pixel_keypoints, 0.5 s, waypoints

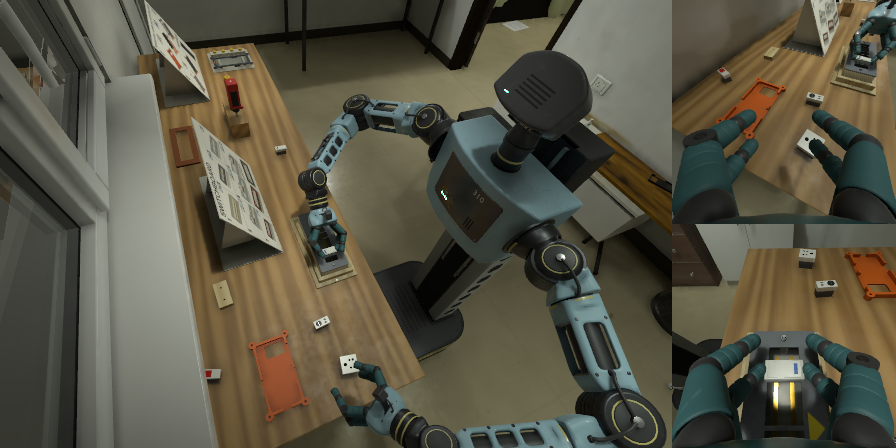R -18 80 989, 24 96 12, -92 26 -29, 46, tips 19 -32 131, 19 30 131, -19 28 131, -19 -28 131. L 32 357 715, -67 -19 72, 68 -57 47, 57, tips 19 37 131, 19 -37 131, -19 -38 131, -19 37 131. Base. Camera 933, 9 -57 -81

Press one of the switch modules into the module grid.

R484481500506532503480543497t500492500i500510500m500500498r500501498 L556787500523719498503756502t500500500i500500500m500500500r500500500 B500500500
